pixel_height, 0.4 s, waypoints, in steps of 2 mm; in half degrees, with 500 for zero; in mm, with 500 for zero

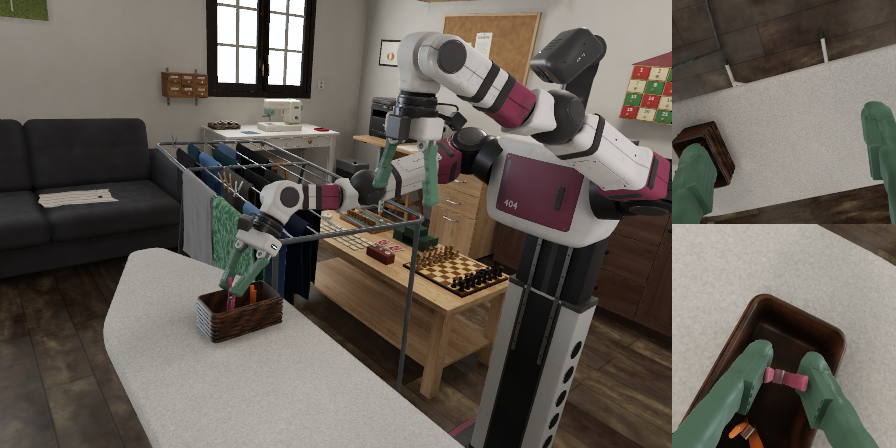R -170 442 810, -40 77 -50, -78 0 63, 18. L 131 195 732, 0 100 0, 62 0 -79, 100. Camera 1413, 3 34 94, 100 -8 0

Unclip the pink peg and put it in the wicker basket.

R231293477500500500516 L404188609
